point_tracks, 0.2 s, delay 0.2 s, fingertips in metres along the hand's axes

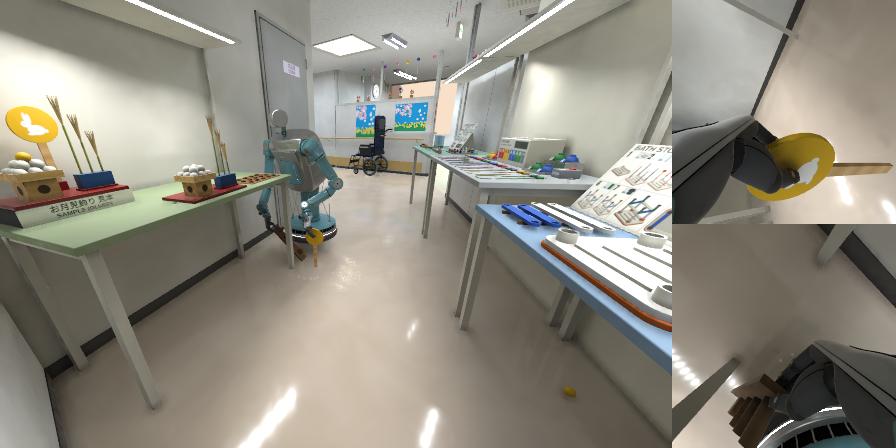R -486 51 1980, 82 55 -14, -41 75 53, 7, tips 14 32 124, 20 54 125, 5 55 125. L -158 82 1711, 48 85 22, 19 -35 92, 4, tips 15 -34 125, 21 -53 126, 5 -54 125. Base. Camera 1036, -1 -93 -37
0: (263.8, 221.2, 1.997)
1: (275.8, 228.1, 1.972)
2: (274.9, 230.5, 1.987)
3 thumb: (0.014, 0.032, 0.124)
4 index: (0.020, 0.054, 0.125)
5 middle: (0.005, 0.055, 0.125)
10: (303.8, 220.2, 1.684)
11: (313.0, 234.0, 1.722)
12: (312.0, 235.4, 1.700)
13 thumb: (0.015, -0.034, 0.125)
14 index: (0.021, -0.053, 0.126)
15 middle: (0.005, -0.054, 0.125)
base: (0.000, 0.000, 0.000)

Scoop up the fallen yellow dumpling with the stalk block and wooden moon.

0: (263.9, 221.1, 1.997)
1: (275.7, 228.2, 1.974)
2: (275.1, 230.0, 1.985)
3 thumb: (0.019, 0.065, 0.109)
4 index: (0.020, 0.035, 0.116)
5 middle: (0.004, 0.046, 0.121)
10: (303.9, 220.1, 1.685)
11: (313.0, 234.0, 1.720)
12: (312.2, 235.1, 1.702)
13 thumb: (0.016, -0.050, 0.120)
14 index: (0.020, -0.041, 0.121)
15 middle: (0.004, -0.050, 0.124)
base: (-0.085, 0.003, 0.112)
